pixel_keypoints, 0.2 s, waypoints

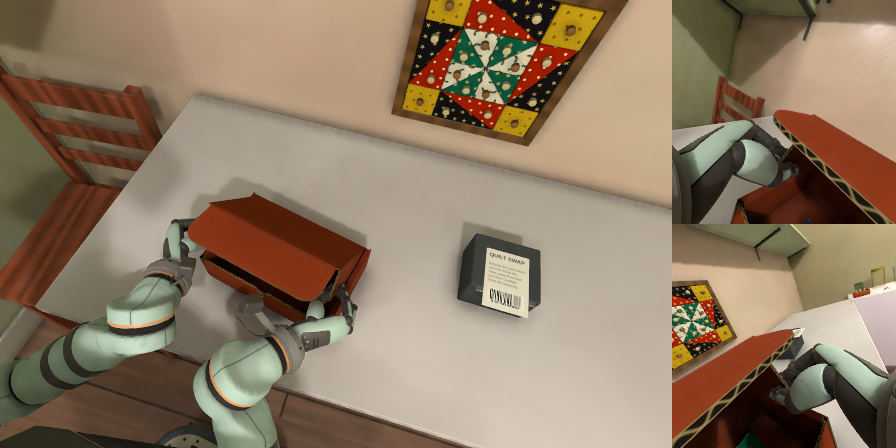R 2 104 587, 16 -52 84, 98 20 -6, 0, tips 14 33 104, 18 43 105, 3 42 104. L -198 3 635, 63 -29 72, 69 64 -35, 0, tips 14 -33 104, 18 -44 106, 1 -43 105. Base. Camera 659, 6 -54 -84

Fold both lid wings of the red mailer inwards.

R486688503493594503506598503t504533479i497473483m501489493 L314535504388507503381496504t500490497i499508497m501503499 B500500500
